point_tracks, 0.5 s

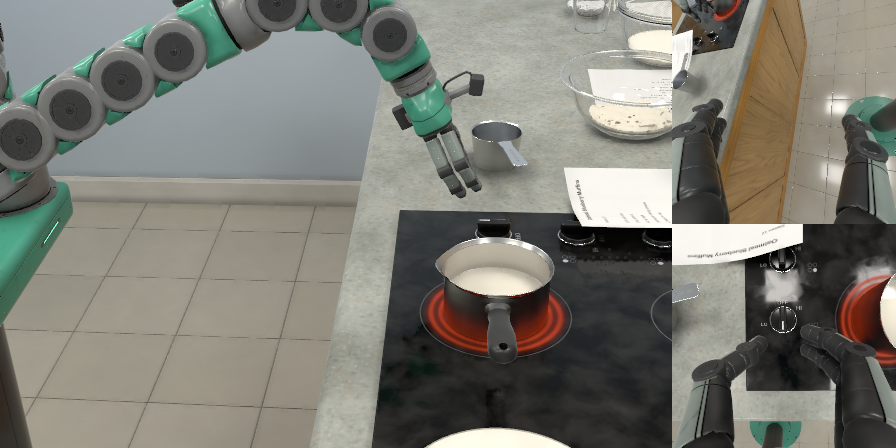R 178 -67 1430, 48 78 40, -8 49 -87, 36, tips 0 -27 146, 12 26 147, -12 26 147. L -212 -314 1789, 32 91 -26, -91 37 17, 126, tips 0 75 145, 12 -74 147, -12 -74 147. Camera 1733, -4 -87 -49
0: (425.8, 102.4, 1.382)
1: (463.5, 165.4, 1.454)
2: (464.8, 183.6, 1.406)
3: (0.000, -0.027, 0.146)
4: (0.012, 0.026, 0.147)
5: (-0.012, 0.026, 0.147)
10: (193.0, -17.5, 1.820)
11: (175.0, 58.3, 1.802)
12: (250.5, 24.9, 1.777)
13: (0.000, 0.075, 0.145)
14: (0.012, -0.074, 0.147)
15: (-0.012, -0.074, 0.147)

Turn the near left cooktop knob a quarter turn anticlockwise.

0: (434.3, 111.5, 1.390)
1: (472.4, 173.5, 1.462)
2: (473.8, 192.0, 1.413)
10: (193.2, -17.5, 1.821)
11: (175.0, 58.2, 1.802)
12: (250.6, 24.9, 1.777)
